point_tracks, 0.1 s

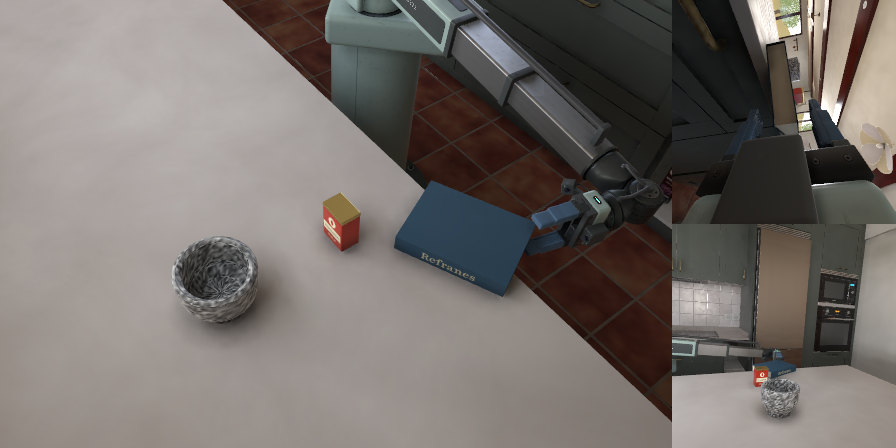R 348 18 1033, -94 27 -22, 1 -62 -79, 68. Camera 837, 1 -62 -78
0: (592.8, 214.9, 1.059)
1: (528.1, 248.1, 1.067)
2: (541.9, 217.6, 0.998)

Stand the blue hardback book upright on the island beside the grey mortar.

0: (576.7, 220.0, 1.052)
1: (511.8, 253.4, 1.060)
2: (524.5, 223.0, 0.991)
